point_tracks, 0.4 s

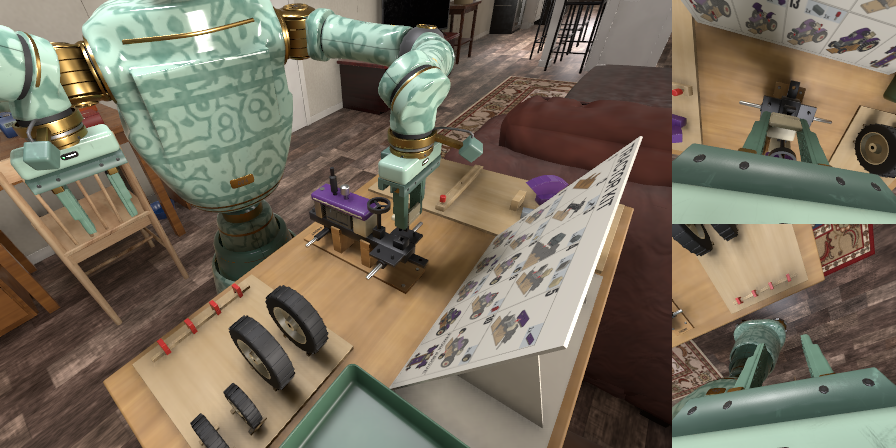R -339 -12 501, 10 78 61, -77 45 -45, 47. L 125 -17 574, 10 78 62, -64 52 -56, 37. Base. Camera 498, -9 -78 -61
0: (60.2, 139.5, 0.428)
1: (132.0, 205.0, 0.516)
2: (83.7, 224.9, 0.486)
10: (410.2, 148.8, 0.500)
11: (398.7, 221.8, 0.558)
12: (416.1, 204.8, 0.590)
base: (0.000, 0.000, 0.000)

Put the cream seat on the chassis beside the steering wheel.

0: (60.3, 139.5, 0.428)
1: (132.1, 205.0, 0.516)
2: (83.9, 224.9, 0.486)
10: (404.5, 154.5, 0.500)
11: (395.2, 225.5, 0.560)
12: (409.8, 211.2, 0.586)
